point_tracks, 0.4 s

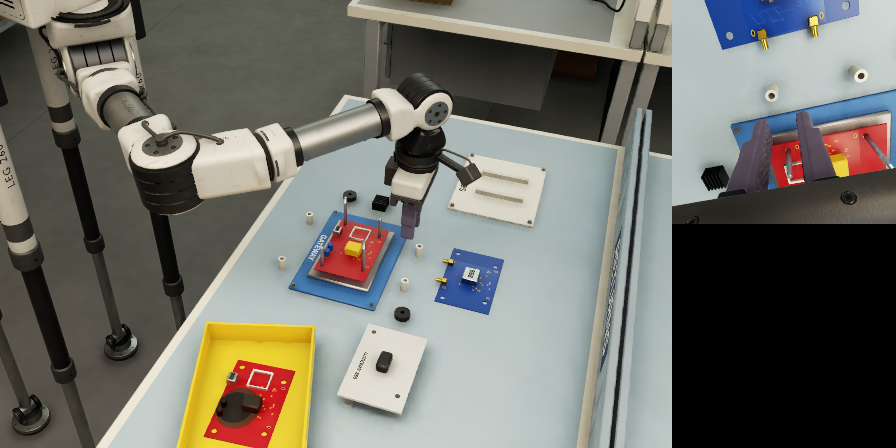R 118 1 1212, -2 77 64, -34 59 -73, 23. Base. Camera 837, 1 -77 -63
0: (416.3, 161.7, 1.136)
1: (413.1, 216.1, 1.228)
2: (405.9, 232.0, 1.197)
base: (0.000, 0.000, 0.000)

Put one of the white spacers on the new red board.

0: (426.6, 169.6, 1.149)
1: (423.6, 222.9, 1.241)
2: (416.7, 238.9, 1.210)
